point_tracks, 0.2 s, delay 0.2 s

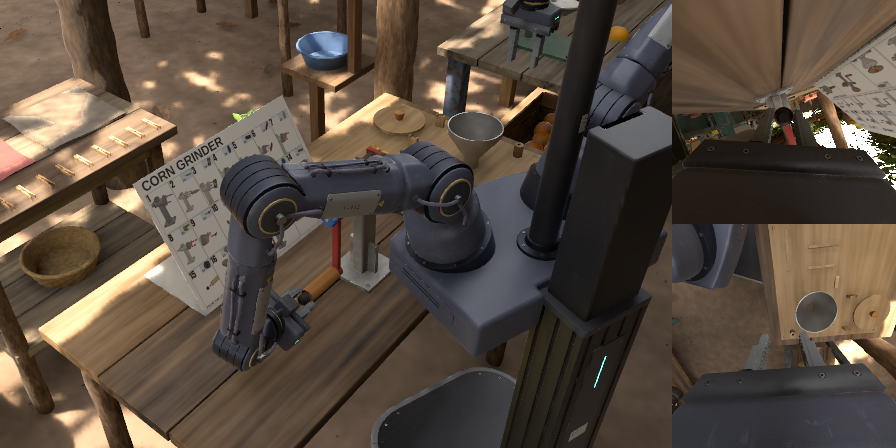R 403 -357 1530, 0 77 64, -78 -40 48, 42. L -66 149 1369, 42 -23 88, -71 -68 17, 28. Base. Camera 1856, -1 -77 -64
0: (531.7, 3.5, 1.453)
1: (535.4, 61.4, 1.515)
2: (509.1, 53.2, 1.545)
10: (269.2, 321.9, 1.263)
11: (291.8, 291.4, 1.373)
12: (309.4, 308.7, 1.365)
base: (0.000, 0.000, 0.000)

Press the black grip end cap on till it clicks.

10: (261.0, 329.7, 1.256)
11: (284.4, 298.4, 1.365)
12: (302.0, 315.9, 1.357)
